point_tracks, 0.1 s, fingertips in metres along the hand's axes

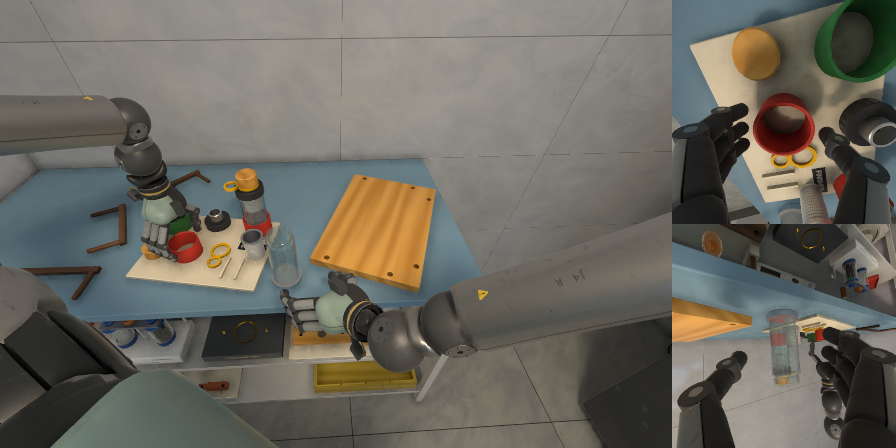R -45 131 584, -54 -9 84, -78 42 -46, 87, tips 0 -53 145, 23 51 147, 0 51 147, -23 51 147. L -382 38 729, 0 73 69, 41 -62 66, 82, tips 0 50 145, 23 -48 147, 0 -49 147, -23 -49 147. Base. Camera 1385, 0 -73 -68
0: (346.9, 309.9, 0.484)
1: (333.3, 275.6, 0.608)
2: (289.3, 304.0, 0.560)
3 thumb: (0.000, -0.053, 0.145)
4 index: (0.023, 0.051, 0.147)
5 middle: (0.000, 0.051, 0.147)
6 ring: (-0.023, 0.051, 0.147)
10: (161.4, 200.5, 0.647)
11: (195.7, 225.4, 0.763)
12: (164.4, 252.5, 0.696)
13 thumb: (0.000, 0.050, 0.145)
14 index: (0.023, -0.048, 0.147)
15 middle: (0.000, -0.049, 0.147)
16 ring: (-0.023, -0.049, 0.147)
base: (0.000, 0.000, 0.000)

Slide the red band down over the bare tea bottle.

0: (347.0, 310.0, 0.484)
1: (333.4, 275.7, 0.608)
2: (289.3, 304.1, 0.560)
10: (162.7, 202.9, 0.652)
11: (195.3, 228.4, 0.765)
12: (167.2, 253.0, 0.704)
13 thumb: (0.000, 0.045, 0.145)
14 index: (0.023, -0.043, 0.147)
15 middle: (0.000, -0.044, 0.147)
16 ring: (-0.023, -0.044, 0.147)
base: (0.000, 0.000, -0.001)
